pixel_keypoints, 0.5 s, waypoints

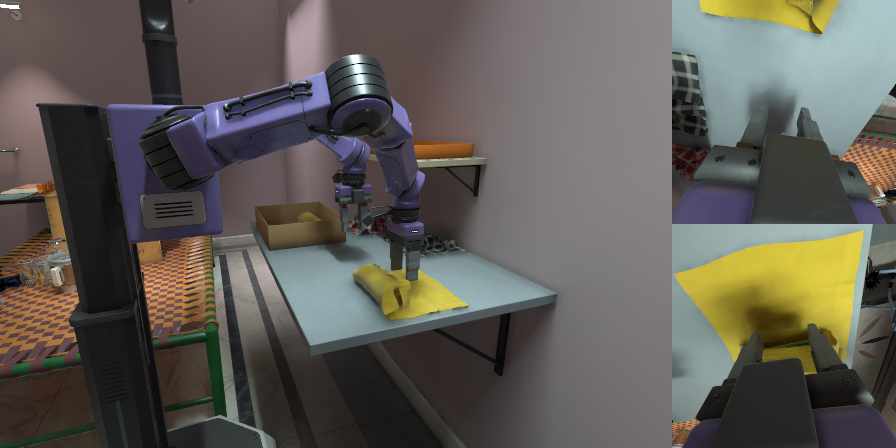R 163 111 864, 3 97 23, 31 21 -93, 65. L 49 8 1039, 1 97 26, -95 9 -31, 43. Base. Camera 1191, -1 -97 -26

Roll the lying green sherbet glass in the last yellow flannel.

R541478463547541469561554483 L516441500 B500500500
